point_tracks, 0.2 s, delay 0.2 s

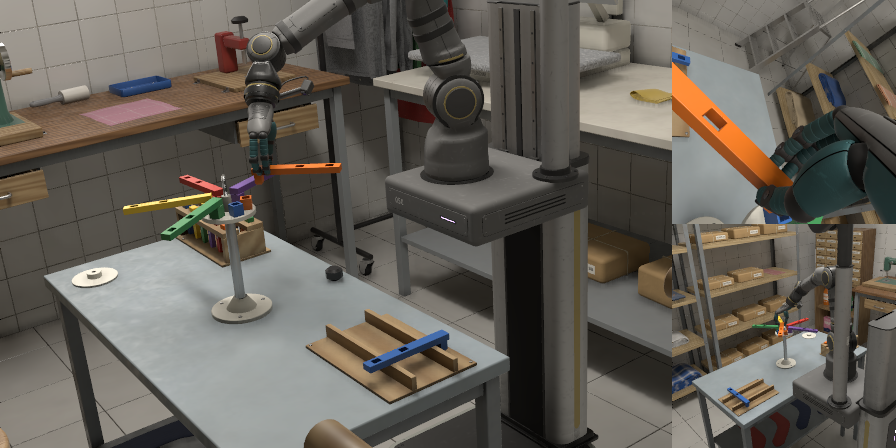R -127 -104 1681, 7 94 34, -23 35 -91, 15, tips 13 26 105, 19 53 106, 4 54 105. Base. Camera 775, -9 -93 -35
0: (258.4, 101.2, 1.640)
1: (267.9, 163.1, 1.697)
2: (262.2, 168.7, 1.665)
3: (0.013, 0.026, 0.105)
4: (0.019, 0.053, 0.106)
5: (0.004, 0.054, 0.105)
base: (0.000, 0.000, 0.000)

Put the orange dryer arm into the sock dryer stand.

0: (243.5, 110.5, 1.677)
1: (250.7, 173.2, 1.722)
2: (250.4, 175.8, 1.702)
3: (0.014, 0.044, 0.099)
4: (0.018, 0.041, 0.101)
5: (0.004, 0.048, 0.103)
